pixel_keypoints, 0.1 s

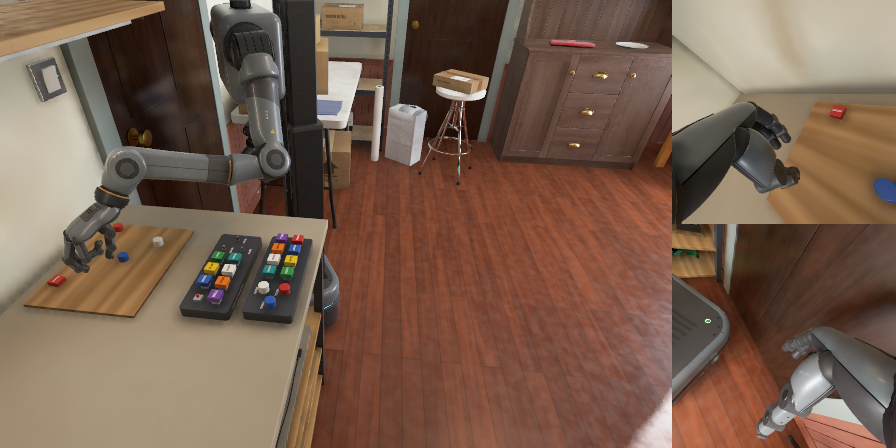R -402 -238 1886, 22 74 63, -90 40 -15, 96, tips 17 -13 122, 29 106 123, 6 107 125, -18 107 121. L -526 76 866, -4 85 53, 66 -37 65, 37, tips 17 -19 123, 26 -73 125, 6 -74 124, -13 -40 66. Base. Camera 1468, 1 -82 -58

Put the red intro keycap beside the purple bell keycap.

R406392500 L226481509259544504226555516t500500500i500500500m500500500r500500500 B500500500
